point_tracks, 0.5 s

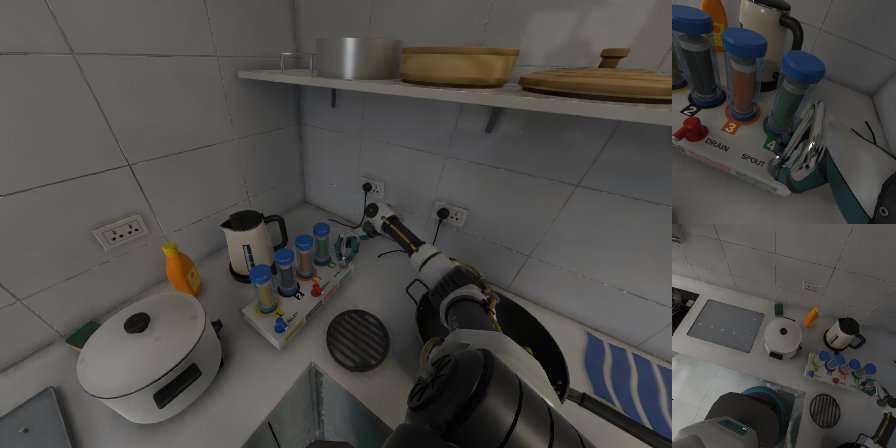R 27 120 827, -24 92 32, -80 -37 47, 14, tips 14 32 124, 24 58 125, 6 62 125, -10 43 56, -22 42 51. Base. Head -45 34. Camera 1466, 2 -81 -58
0: (351.9, 226.0, 0.789)
1: (346.8, 259.3, 0.819)
2: (339.0, 255.1, 0.835)
3: (0.014, 0.032, 0.124)
4: (0.024, 0.058, 0.125)
5: (0.006, 0.062, 0.125)
6: (-0.010, 0.043, 0.056)
7: (-0.022, 0.042, 0.051)
base: (0.000, 0.000, 0.000)
head: (-0.787, 0.591)

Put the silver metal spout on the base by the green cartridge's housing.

0: (351.8, 227.8, 0.794)
1: (345.1, 260.0, 0.827)
2: (340.5, 257.5, 0.837)
3: (0.016, 0.046, 0.120)
4: (0.022, 0.052, 0.123)
5: (0.006, 0.054, 0.122)
6: (-0.011, 0.043, 0.056)
7: (-0.022, 0.041, 0.051)
head: (-0.786, 0.592)
